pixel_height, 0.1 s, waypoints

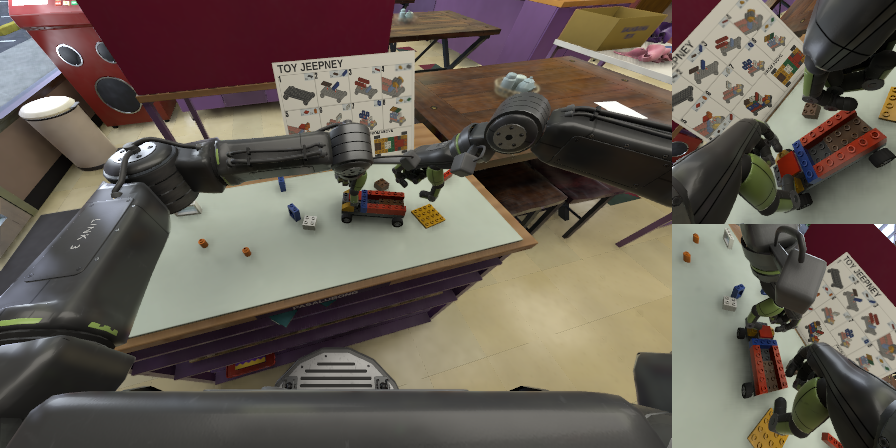R 176 362 374, 1 100 0, -71 1 70, 19, tips 17 23 107, 17 70 108, 6 44 74, -10 40 66, -22 40 59. L 48 401 408, 0 100 -1, -10 -1 -100, 20, tips 17 -22 107, 17 -71 108, 6 -43 74, -10 -40 65, -22 -40 58. Base. Head 0 52. Camera 474, 0 79 61, 100 0 0

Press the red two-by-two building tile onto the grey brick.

R411191112500501500501t500500500i500500500m500500500r500500500l500500500 L354193072500500500501t500501500i500500500m500500500r500500501l500500500 B500500500 E499499
